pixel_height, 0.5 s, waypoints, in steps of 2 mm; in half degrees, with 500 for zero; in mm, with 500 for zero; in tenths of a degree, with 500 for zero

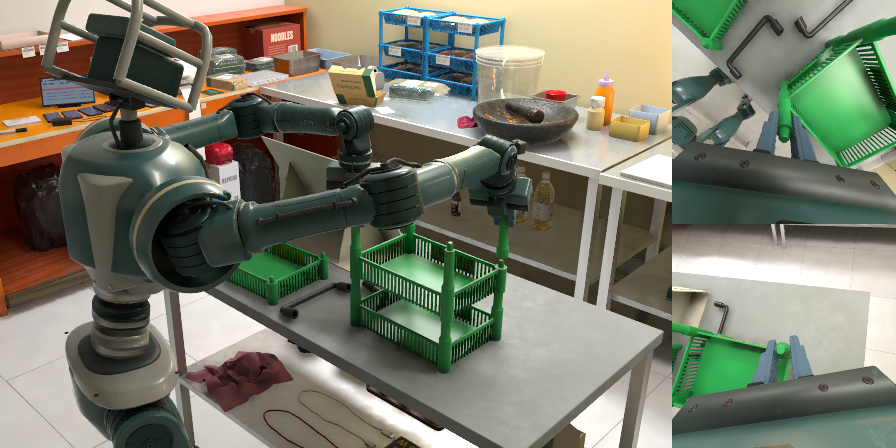R 327 601 1400, 25 82 52, 91 -2 -40, 18. L 31 626 1463, 0 100 -1, 98 -1 -18, 18. Base. Camera 1726, -1 40 92, 100 1 0

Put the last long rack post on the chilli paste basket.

R503220560500500500482 L355220549500500500482 B500500500
